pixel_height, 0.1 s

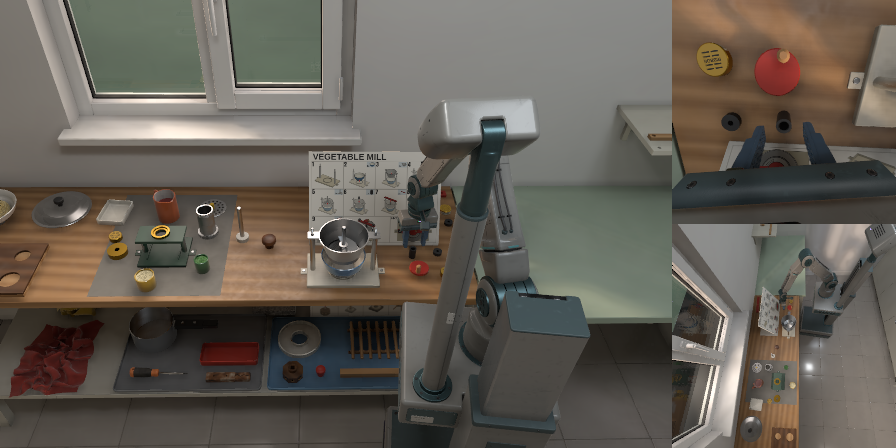R 261 1207 1272, 0 100 -1, -99 -1 -16, 46. Base. Camera 1272, 1 67 75, 100 -1 0

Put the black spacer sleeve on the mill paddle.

R412247039 B500500500
